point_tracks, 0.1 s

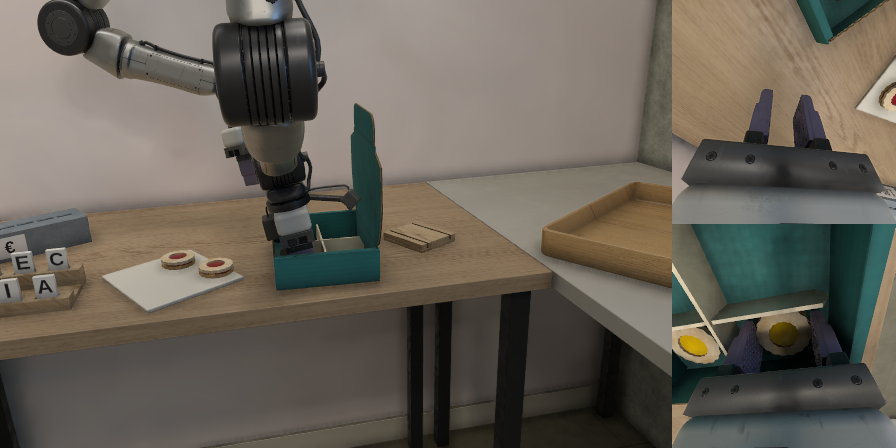R -53 65 952, 21 92 33, 13 31 -94, 55. L -153 -93 1140, 22 96 17, -61 28 -74, 26. Base. Camera 1181, -4 -95 -32
0: (285.6, 194.3, 0.912)
1: (301.3, 253.8, 0.987)
2: (304.8, 270.8, 0.917)
10: (242.8, 116.1, 1.120)
11: (249.5, 178.5, 1.123)
12: (266.1, 173.5, 1.158)
base: (0.000, 0.000, 0.000)

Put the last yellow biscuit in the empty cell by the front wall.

0: (285.8, 194.3, 0.912)
1: (301.3, 252.9, 0.992)
2: (305.3, 272.0, 0.913)
10: (242.8, 116.0, 1.120)
11: (249.5, 178.4, 1.123)
12: (266.1, 173.4, 1.158)
